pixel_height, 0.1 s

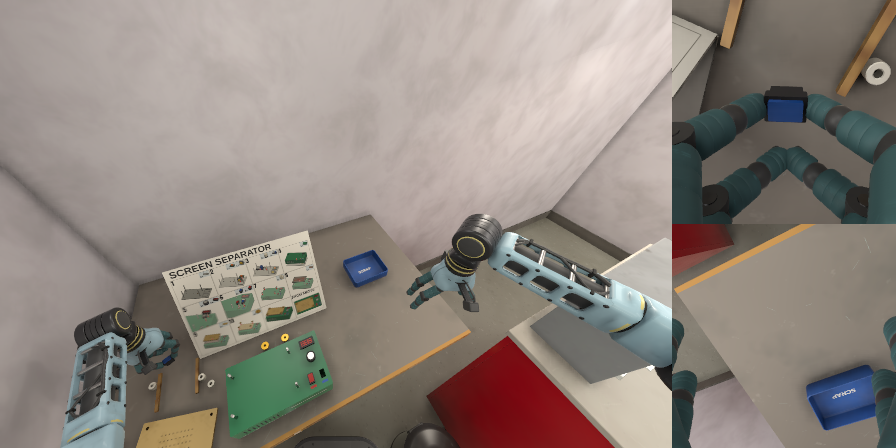R 257 518 282, 0 100 0, -100 0 0, 112, tips 19 -66 131, 19 66 131, -19 66 131, -19 -66 131. L -495 718 215, 3 100 7, -70 7 -71, 18, tips 19 18 130, 19 -16 131, -19 -3 129, -19 7 130. Base. Head 0 43. Camera 785, 0 68 73, 100 0 0

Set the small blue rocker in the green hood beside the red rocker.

R438297267t500500500i500500500m500500500r500500500 L166357083500507500486t500483493i500525488m500520487r500478488 B500500500
